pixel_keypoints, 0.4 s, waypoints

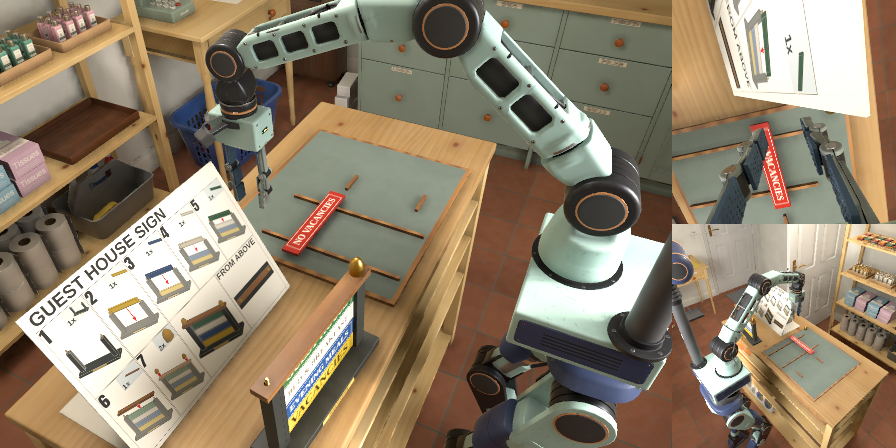R -164 -61 1100, 2 76 65, -90 -27 34, 44. Base. Camera 860, -1 -75 -66

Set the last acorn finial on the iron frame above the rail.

R387391606408465602381456596 B500500500
